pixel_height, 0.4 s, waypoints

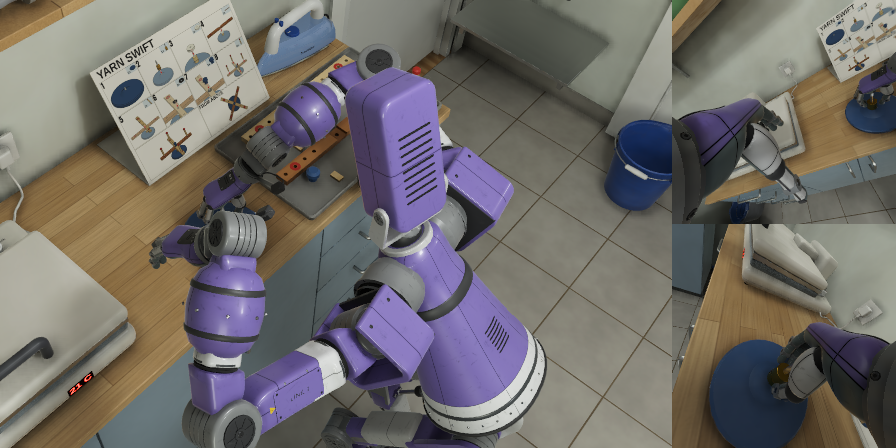R -140 1394 1046, 0 100 1, -94 0 -33, 33, tips 15 23 124, 24 71 125, 6 71 125, -10 40 65. L -156 1129 740, 0 100 0, 87 0 -50, 96, tips 15 12 123, 21 -106 124, 4 -106 125, -13 -107 122. Base. Camera 1465, 6 80 60, 100 -8 0

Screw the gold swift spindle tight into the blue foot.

R223219071500428500499t500500500i500500500m499499500r500500499 L193268336 B500500500
